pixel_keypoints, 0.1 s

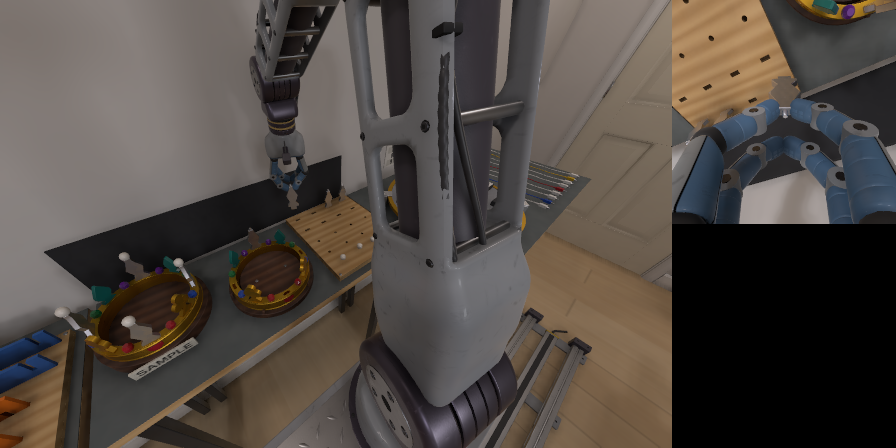R -127 -119 624, -4 65 76, -97 16 -18, 6, tips 18 -10 147, 18 12 147, -18 4 146, -18 -6 146. Camera 487, 0 -76 -65

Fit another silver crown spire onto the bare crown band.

R431387415444450423438450432t500515493i500478489m500483491r500518491
